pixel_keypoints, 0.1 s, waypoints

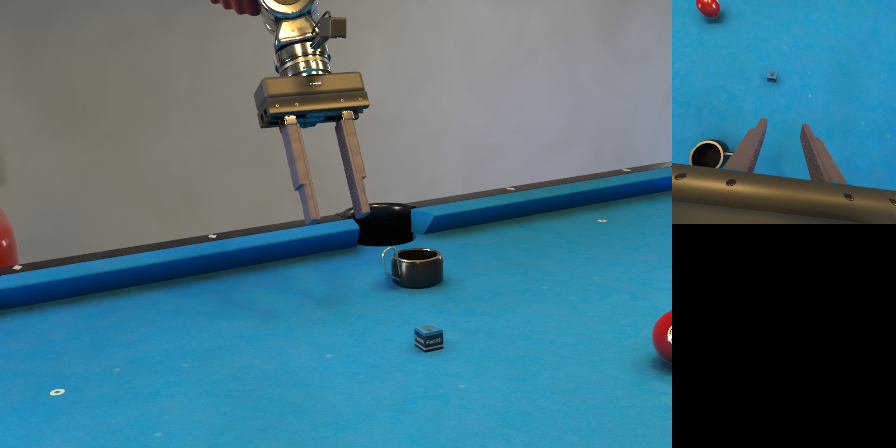R 1 -17 969, 22 95 -21, -92 13 -37, 52. Camera 1105, -5 -97 -24

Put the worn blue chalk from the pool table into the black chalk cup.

R512358468564496466507508465
